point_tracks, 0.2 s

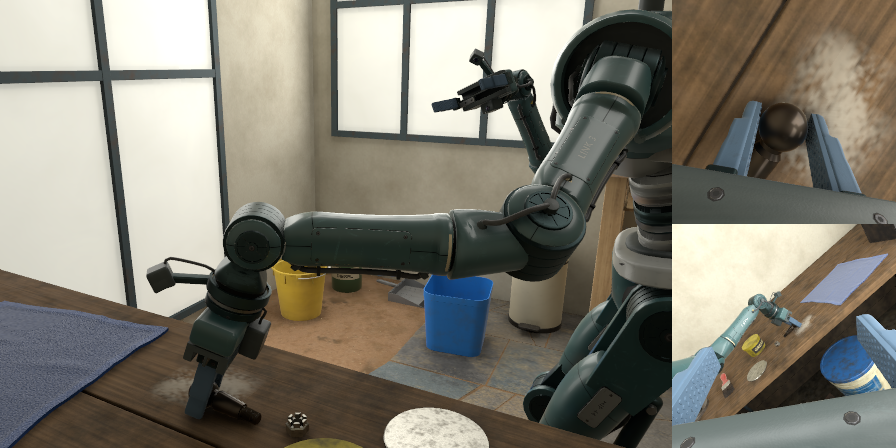R 248 -255 1096, -72 26 -64, -61 20 77, 110. L -154 199 643, -34 89 30, 15 -26 95, 37. Camera 382, -1 -96 -28
0: (492.0, 88.5, 1.173)
1: (486.1, 81.8, 1.046)
2: (435.0, 106.6, 1.146)
10: (232.0, 306.1, 0.607)
11: (212.1, 380.6, 0.670)
12: (193.6, 407.6, 0.615)

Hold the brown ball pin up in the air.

10: (232.0, 307.0, 0.607)
11: (206.5, 389.5, 0.652)
12: (199.7, 399.6, 0.632)
